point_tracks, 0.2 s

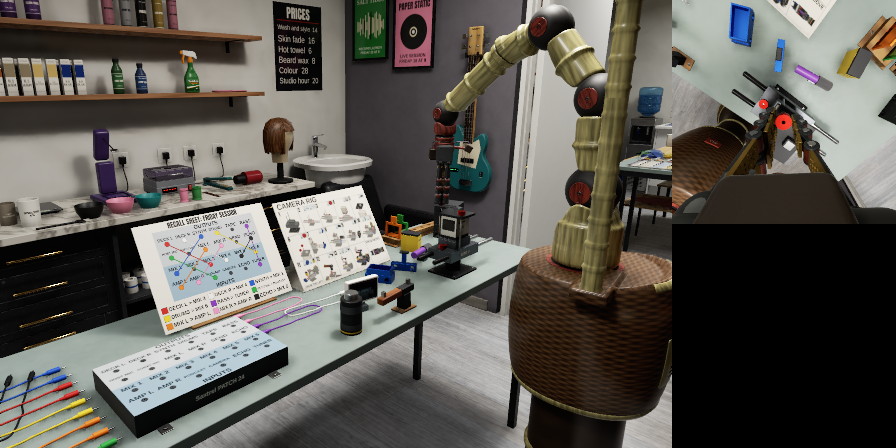R 356 -91 1671, 1 96 27, 10 -27 96, 23. Base. Camera 629, -1 -96 -27
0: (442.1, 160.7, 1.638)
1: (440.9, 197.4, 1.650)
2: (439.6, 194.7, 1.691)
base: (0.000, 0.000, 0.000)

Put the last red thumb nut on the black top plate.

0: (442.1, 162.4, 1.639)
1: (440.6, 198.7, 1.656)
2: (439.7, 196.6, 1.687)
